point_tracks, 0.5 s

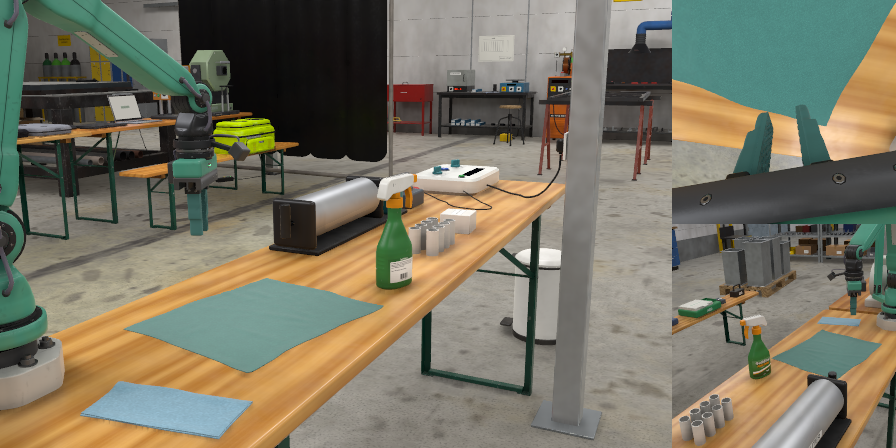R -237 4 1223, 1 98 22, -8 22 -97, 24. Camera 435, -1 -98 -22
0: (194.2, 156.3, 1.196)
1: (201.7, 222.4, 1.244)
2: (194.8, 228.1, 1.201)

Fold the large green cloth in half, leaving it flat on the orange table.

0: (217.3, 191.1, 1.095)
1: (228.1, 261.8, 1.142)
2: (214.2, 269.2, 1.102)
